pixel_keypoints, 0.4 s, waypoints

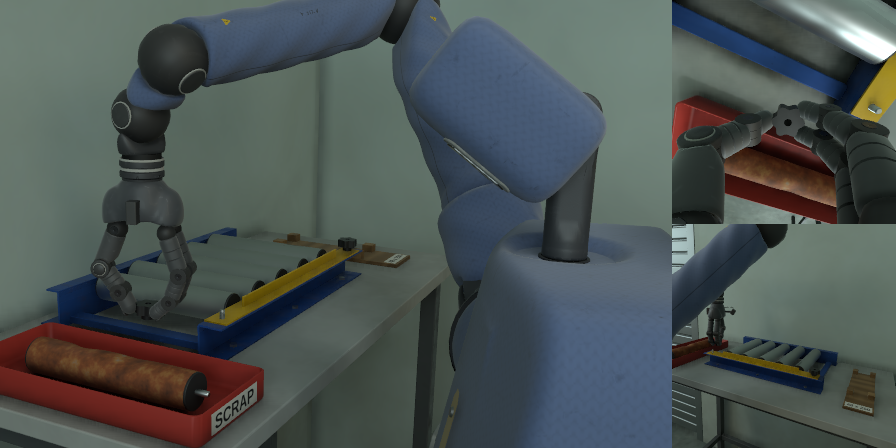R -271 110 1043, -3 98 21, 100 5 -6, 23, tips 0 -23 175, 15 23 177, -15 22 177. Base. Camera 416, 3 -98 -21

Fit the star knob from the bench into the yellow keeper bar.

R329461499321587492340583507t500523490i500481493m500480493 B500500500
